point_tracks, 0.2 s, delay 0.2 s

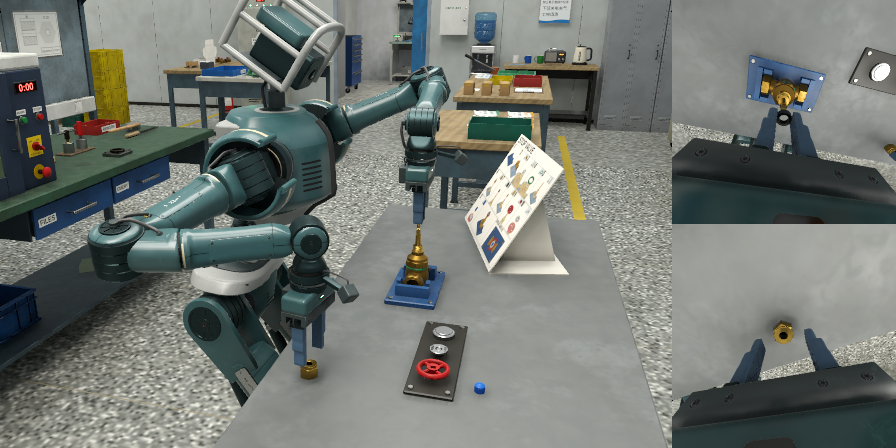R -46 218 1094, -1 95 32, -43 29 -86, 56. L 184 -17 1389, 1 94 34, -28 33 -90, 20. Base. Camera 1434, -1 -95 -32
0: (307.9, 285.5, 1.055)
1: (318.2, 338.6, 1.127)
2: (298.0, 358.8, 1.062)
10: (420.0, 162.5, 1.348)
11: (416.6, 218.2, 1.371)
12: (419.5, 212.5, 1.407)
base: (0.000, 0.000, 0.000)

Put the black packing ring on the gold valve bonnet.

0: (308.0, 285.5, 1.055)
1: (318.2, 338.6, 1.127)
2: (298.0, 358.7, 1.062)
10: (420.1, 166.9, 1.352)
11: (417.1, 221.8, 1.378)
12: (419.4, 217.2, 1.407)
